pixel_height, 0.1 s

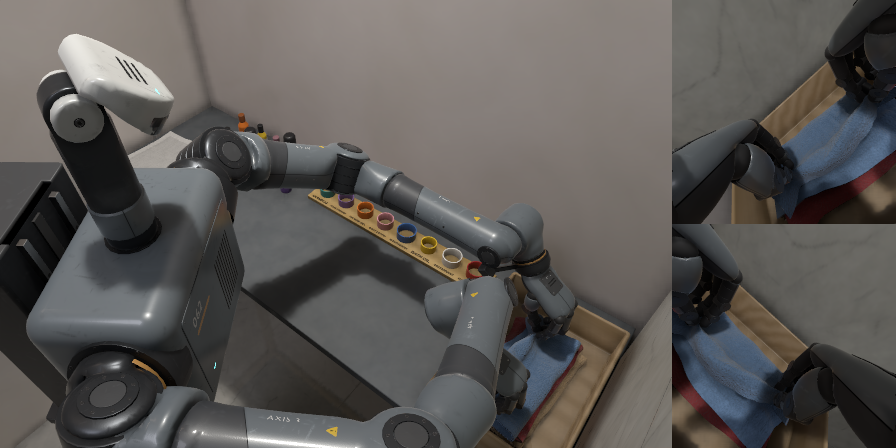R 248 856 400, 0 100 -1, 82 -1 -58, 0, tips 19 42 122, 24 58 125, 6 59 126, -13 50 121. L 356 856 526, 0 100 0, -69 1 73, 0, tips 17 -44 121, 24 -56 125, 6 -55 125, -13 -49 121. Base. Camera 933, -3 72 69, 100 4 0

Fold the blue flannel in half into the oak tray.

R496389081500503500500t504534480i498473487m500485492r500500500 L541327080500503500500t506467480i498525487m500513493r500500500 B500500500
